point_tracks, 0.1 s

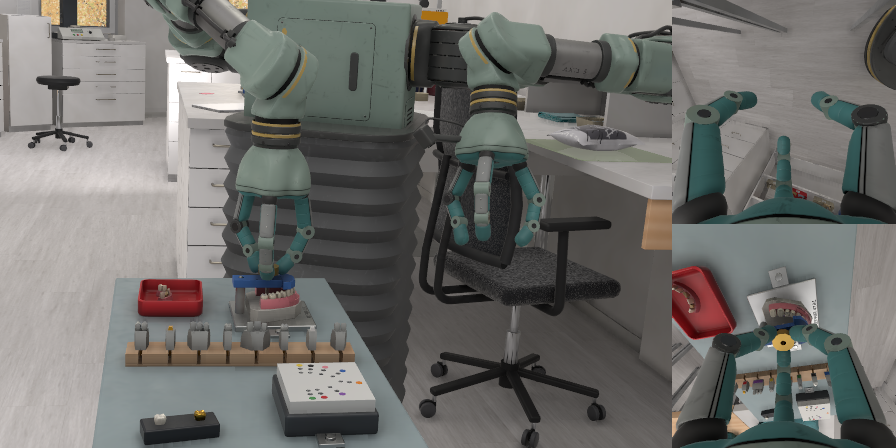R -83 50 1141, -6 97 22, 84 17 -51, 20, tips 0 -18 147, 15 7 146, -17 9 147. L 192 11 1153, -5 99 -11, -66 5 75, 70, tips 0 43 147, 37 -21 147, -37 -22 147. Base. Camera 381, 6 -97 -22
0: (273.4, 167.9, 1.114)
1: (255.8, 259.9, 1.151)
2: (281.7, 266.2, 1.131)
3: (0.000, -0.018, 0.147)
4: (0.015, 0.007, 0.146)
5: (-0.017, 0.009, 0.147)
10: (491.3, 137.8, 1.166)
11: (460.7, 233.1, 1.186)
12: (517.1, 230.1, 1.119)
13: (0.000, 0.043, 0.147)
14: (0.037, -0.021, 0.147)
15: (-0.037, -0.022, 0.147)
base: (0.000, 0.000, 0.000)

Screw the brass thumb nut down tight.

0: (272.9, 167.3, 1.112)
1: (257.9, 258.4, 1.155)
2: (279.1, 267.0, 1.123)
3: (0.000, -0.021, 0.147)
4: (0.017, 0.010, 0.146)
5: (-0.019, 0.011, 0.147)
10: (491.1, 137.9, 1.166)
11: (460.5, 233.2, 1.186)
12: (516.8, 230.2, 1.119)
